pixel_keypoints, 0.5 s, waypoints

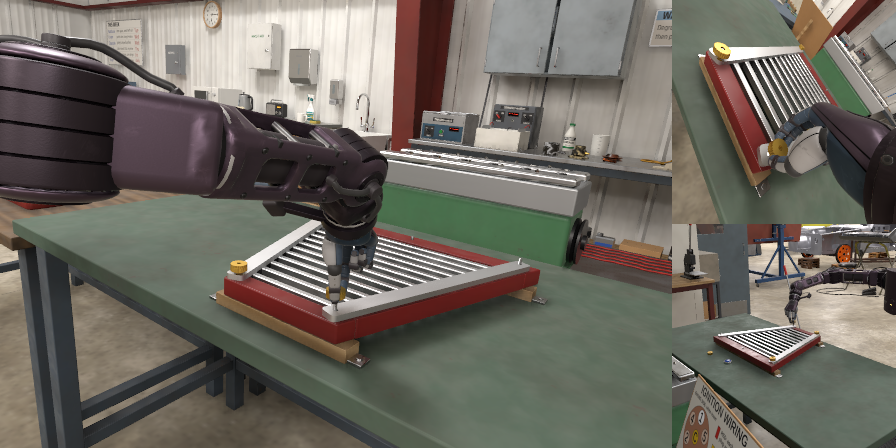R 1 86 610, -7 96 27, 13 -26 96, 19, tips 13 23 104, 20 55 105, 5 54 105, -8 36 47, -18 35 43. Base. Camera 335, 7 -96 -27

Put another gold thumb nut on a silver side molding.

R505475504498612515500600492t502511497i499493498m500495498r500500500l500500500 B500500500
